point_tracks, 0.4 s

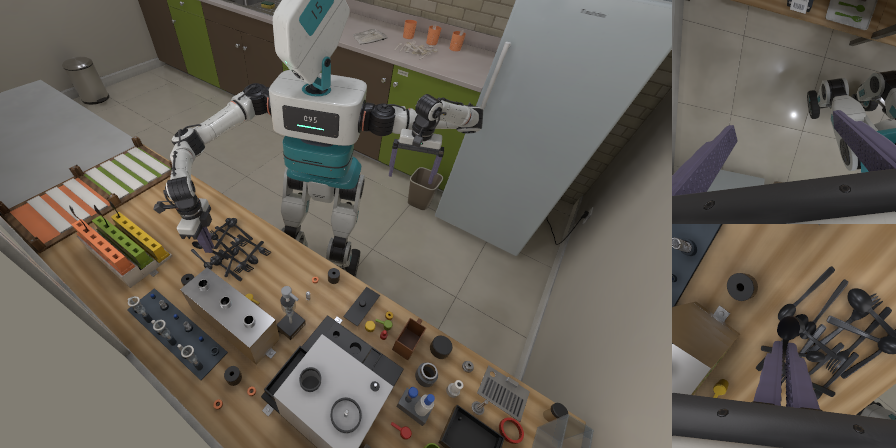R -423 78 1112, 2 67 74, 9 -74 67, 6. L 262 -169 1171, -4 66 75, -97 -20 13, 128. Base. Camera 1016, 4 -66 -75
0: (196.0, 222.0, 1.024)
1: (206.5, 249.5, 1.104)
2: (209.1, 243.4, 1.121)
10: (417.4, 146.2, 1.082)
11: (388.8, 171.0, 1.181)
12: (431.0, 178.8, 1.162)
base: (0.000, 0.000, 0.000)

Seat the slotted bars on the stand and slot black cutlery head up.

0: (178.1, 205.0, 1.040)
1: (179.4, 233.0, 1.115)
2: (179.9, 228.4, 1.128)
10: (417.4, 146.2, 1.082)
11: (388.8, 171.0, 1.181)
12: (431.0, 178.7, 1.162)
